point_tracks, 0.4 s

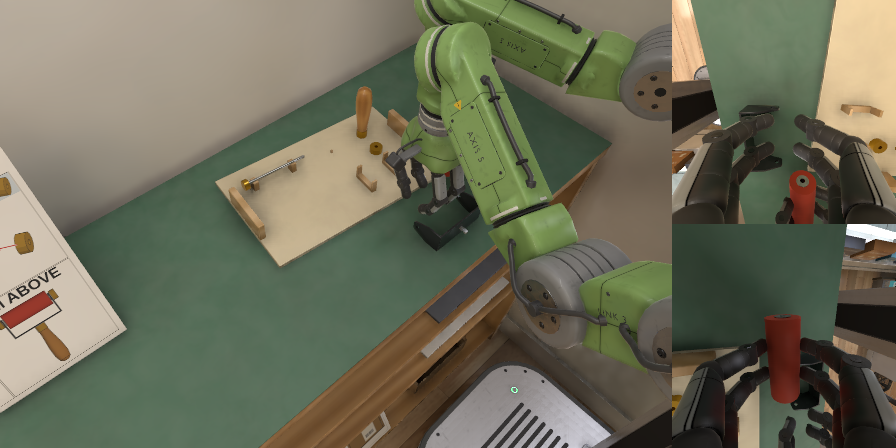R 218 -128 903, 23 78 58, 62 34 -71, 31, tips 18 -24 146, 18 23 146, -18 24 146, -18 -23 146. L 140 -48 836, -1 61 79, -61 -63 48, 22, tips 18 19 146, 18 -19 146, -18 -19 147, -18 19 146. Base. Camera 712, 1 -60 -80
0: (454.6, 83.8, 0.834)
1: (449.6, 145.3, 0.921)
2: (472.9, 152.5, 0.885)
3: (0.018, -0.024, 0.146)
4: (0.018, 0.023, 0.146)
5: (-0.018, 0.024, 0.146)
6: (-0.018, -0.023, 0.146)
10: (434.6, 137.5, 0.741)
11: (413.5, 185.0, 0.846)
12: (431.5, 200.8, 0.826)
13: (0.018, 0.019, 0.146)
14: (0.018, -0.019, 0.146)
15: (-0.018, -0.019, 0.147)
16: (-0.018, 0.019, 0.146)
base: (0.000, 0.000, 0.000)

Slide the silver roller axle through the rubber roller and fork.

0: (448.9, 94.8, 0.816)
1: (447.6, 157.6, 0.898)
2: (464.5, 163.1, 0.873)
3: (0.018, -0.004, 0.138)
4: (0.018, -0.005, 0.134)
5: (-0.018, -0.005, 0.134)
6: (-0.018, 0.005, 0.135)
10: (368.9, 121.9, 0.759)
11: (356.0, 169.9, 0.865)
12: (372.1, 185.3, 0.845)
13: (0.018, 0.018, 0.146)
14: (0.018, -0.018, 0.146)
15: (-0.018, -0.018, 0.146)
16: (-0.018, 0.020, 0.146)
